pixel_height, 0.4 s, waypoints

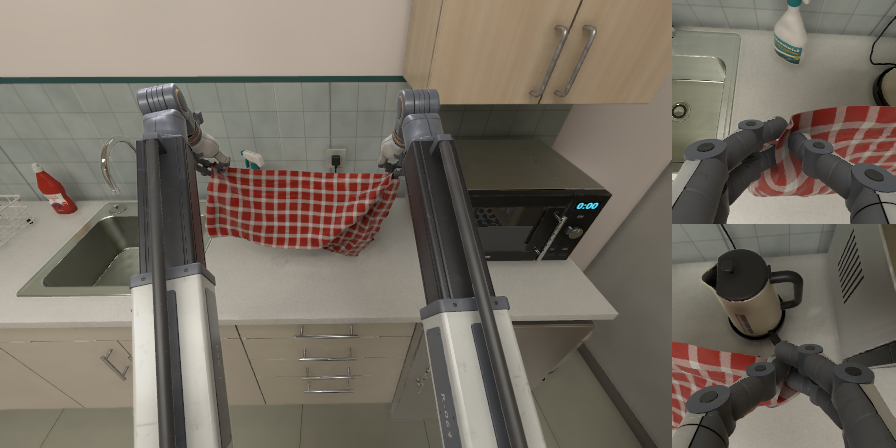R 151 384 695, 0 83 56, 100 0 0, 0, tips 0 -4 146, 12 1 147, -12 8 147. L -316 379 689, -1 84 55, 100 0 1, 0, tips 0 11 146, 12 -5 147, -12 -7 147. Camera 763, 0 63 77, 100 0 0

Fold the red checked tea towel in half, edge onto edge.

R394135459519500500500t500512494i500491495m500492496 L210134464517500500499t500488495i500509496m500509496
